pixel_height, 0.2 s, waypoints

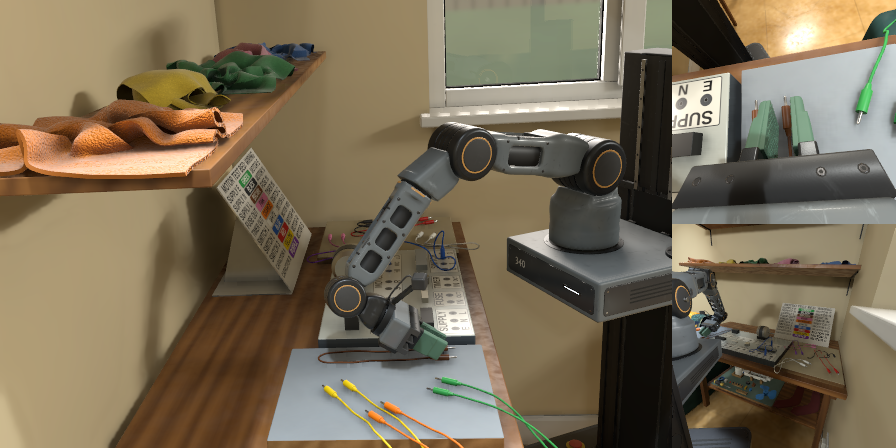R 141 624 1195, 84 54 -5, -6 0 -100, 17. Base. Camera 676, -2 31 95, 100 6 0

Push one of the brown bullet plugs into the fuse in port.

R435346046500500500500 B500500500
